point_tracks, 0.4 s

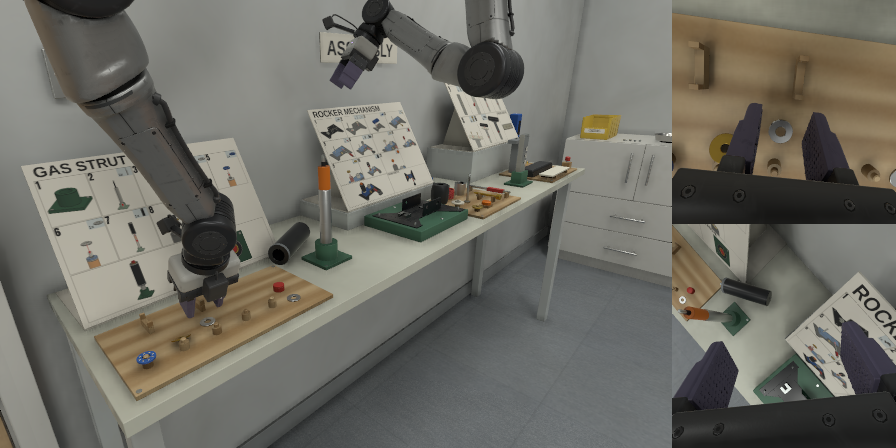R 15 -358 985, -54 82 18, -20 -33 92, 94. L -226 127 663, -28 73 62, 75 -24 61, 39. Base. Camera 1168, -3 -94 -34
0: (367.7, 36.2, 0.964)
1: (346.4, 79.7, 0.933)
2: (336.5, 79.9, 1.038)
10: (205.5, 249.6, 0.588)
11: (216.9, 292.7, 0.681)
12: (183.1, 305.2, 0.645)
base: (0.000, 0.000, 0.000)

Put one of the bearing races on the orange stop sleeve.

0: (367.8, 36.3, 0.964)
1: (346.5, 79.8, 0.933)
2: (336.6, 80.0, 1.038)
10: (208.5, 260.5, 0.596)
11: (219.3, 301.6, 0.689)
12: (186.1, 314.5, 0.653)
